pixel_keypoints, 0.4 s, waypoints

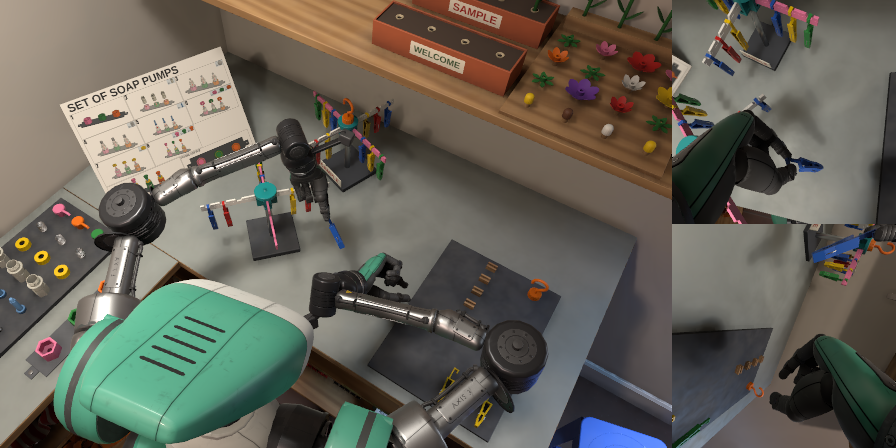R 137 137 1140, 86 37 35, -2 -66 75, 10, tips 15 30 125, 15 65 125, 6 44 74, -10 40 66, -21 39 60. L -22 -24 1219, 25 91 34, 2 35 -94, 1, tips 15 -35 124, 16 -57 126, 7 -45 63, -10 -42 56, -22 -41 51. Base. Camera 1181, 0 -58 -82

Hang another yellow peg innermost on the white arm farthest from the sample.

R546579485580643491586629481t500500500i500500500m500500500r500500500l500500500 L475402484478479503480475496t501489497i502512496m500500500r500500500l500500500 B500500500
